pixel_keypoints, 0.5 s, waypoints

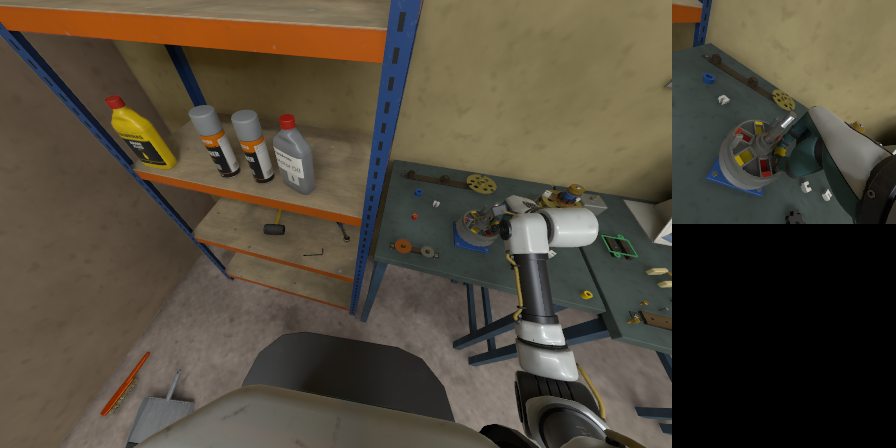R 459 -5 643, 3 42 91, 35 -86 38, 4, tips 16 30 125, 16 54 126, 6 45 62, -10 43 56, -22 42 51. Base. Head 9 51. Camera 604, -1 -61 -79

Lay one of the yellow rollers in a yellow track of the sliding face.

R686453531656499509656492508t501512497i502486495m500500500r500500500l500500500 B500500500
